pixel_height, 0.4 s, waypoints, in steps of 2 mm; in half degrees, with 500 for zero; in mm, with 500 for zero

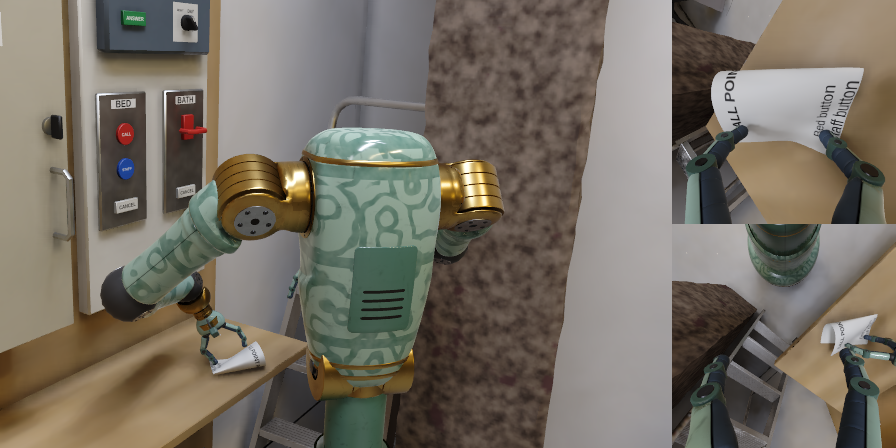R -11 475 1249, 0 100 0, -96 0 -29, 83, tips 0 -50 96, 0 49 97. L -177 617 1262, 49 86 15, -82 51 -25, 56, tips 0 34 96, 0 -33 97. Camera 1445, 2 26 97, 100 -6 0

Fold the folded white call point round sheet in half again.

R314292485 L225350415505519476501t500501500i500500500
